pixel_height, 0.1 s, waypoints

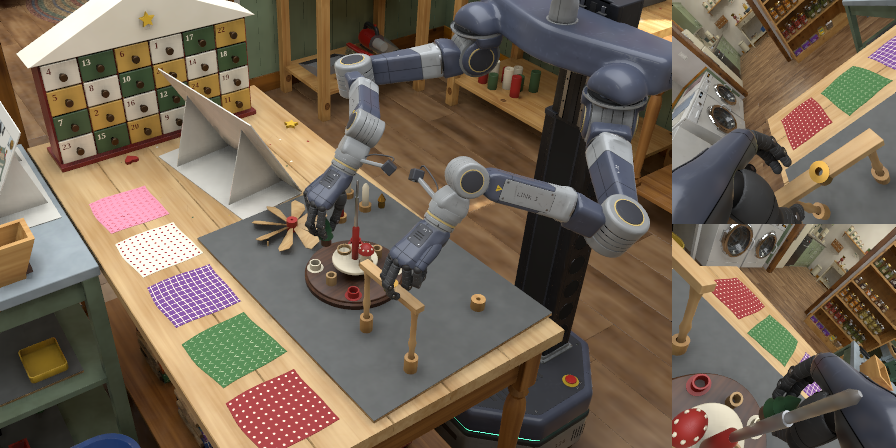R -21 1013 1346, -7 100 0, -71 -4 -71, 16, tips 14 31 124, 25 62 125, 6 64 125, -10 41 58, -22 41 53. L 131 954 1093, -1 100 0, 81 0 59, 44, tips 15 -17 124, 24 -77 125, 6 -76 126, -10 -40 66, -21 -39 60. Base. Camera 1166, 0 60 80, 100 0 0

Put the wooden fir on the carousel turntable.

R338229133500497498486t501514496i498492498m500492497r500500499l500500499 L405283212500500500499t499500500i500500500m500500500l499500498 B500500500
